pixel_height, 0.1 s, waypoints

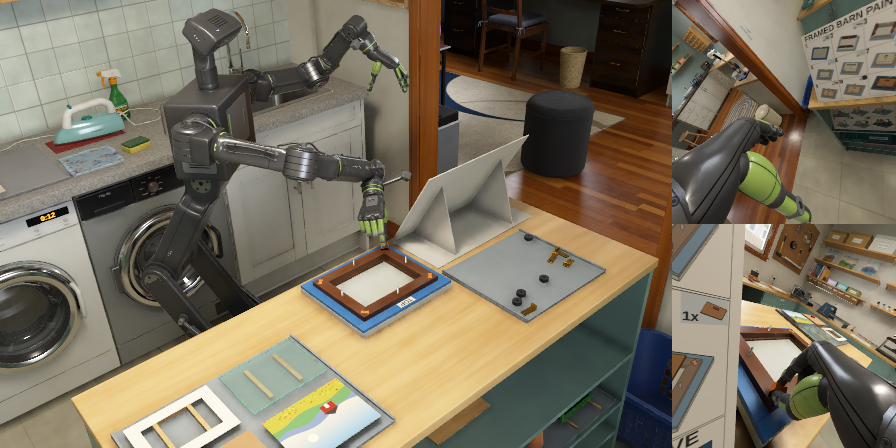R 78 999 1594, 15 91 -39, -22 -36 -91, 0, tips 16 37 124, 17 56 125, 7 44 65, -10 42 58, -21 41 53. L 129 731 2129, 0 100 0, -98 0 20, 96, tips 15 12 123, 21 -106 124, 4 -106 125, -13 -107 122, -28 -104 102. Base. Camera 1061, -3 50 86, 100 6 0

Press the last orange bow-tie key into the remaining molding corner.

R383242060t501506498i501494498m500500500r500501499l500500499 L386087329500500500500 B500500500
